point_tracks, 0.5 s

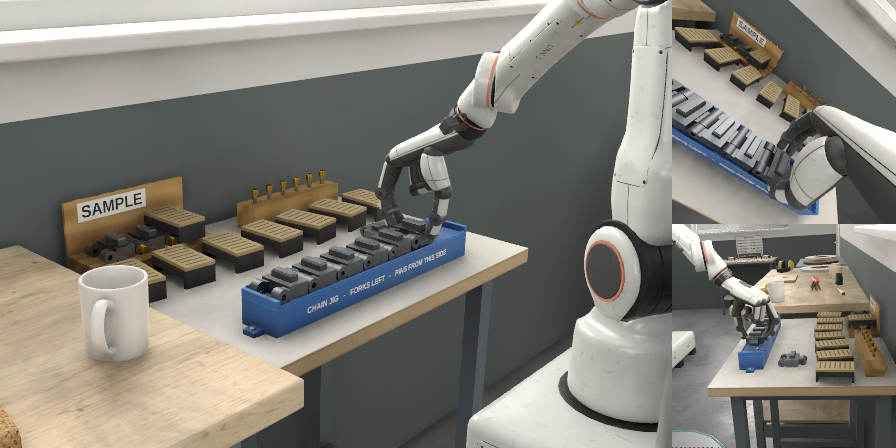R 134 -2 1465, -3 95 31, -75 -23 62, 54, tips 21 28 176, 33 104 178, 8 104 177, -14 60 80, -31 59 73. Base. Camera 538, 2 -95 -32
0: (416.3, 154.3, 1.427)
1: (429.8, 226.9, 1.441)
2: (395.3, 217.1, 1.488)
3: (0.021, 0.028, 0.176)
4: (0.033, 0.104, 0.178)
5: (0.008, 0.104, 0.177)
6: (-0.014, 0.060, 0.080)
7: (-0.031, 0.059, 0.073)
base: (0.000, 0.000, 0.000)

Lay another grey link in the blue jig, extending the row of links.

0: (415.9, 155.9, 1.428)
1: (429.1, 228.3, 1.443)
2: (395.1, 218.6, 1.488)
3: (0.021, 0.027, 0.176)
6: (-0.015, 0.060, 0.080)
7: (-0.030, 0.059, 0.073)
